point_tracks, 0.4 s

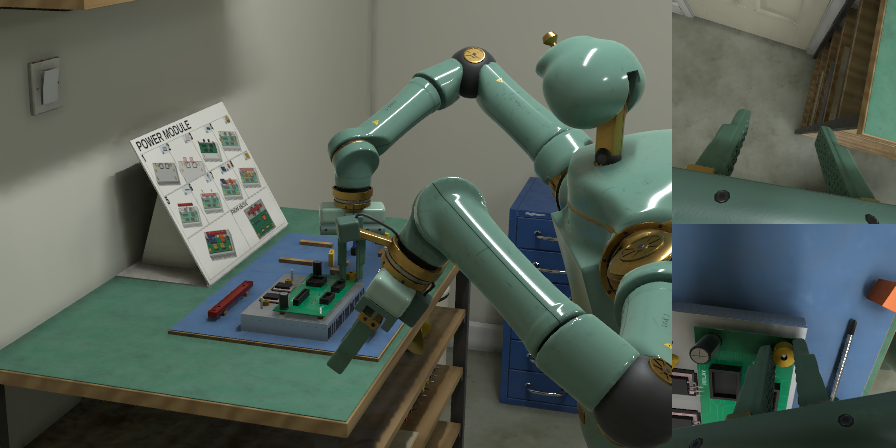R 27 83 1960, -1 96 28, 100 0 5, 18. L 13 148 1319, -54 76 36, 25 -27 93, 60. Camera 702, 1 -96 -29
0: (351.3, 204.2, 1.926)
1: (339.4, 270.3, 1.959)
2: (360.9, 270.2, 1.961)
10: (402.4, 272.7, 1.275)
11: (353.4, 336.3, 1.356)
12: (337.4, 361.8, 1.282)

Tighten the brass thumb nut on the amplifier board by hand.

0: (351.3, 204.5, 1.926)
1: (344.7, 268.5, 1.970)
2: (356.3, 272.5, 1.950)
10: (402.3, 272.6, 1.276)
11: (353.3, 336.3, 1.356)
12: (337.3, 361.7, 1.282)
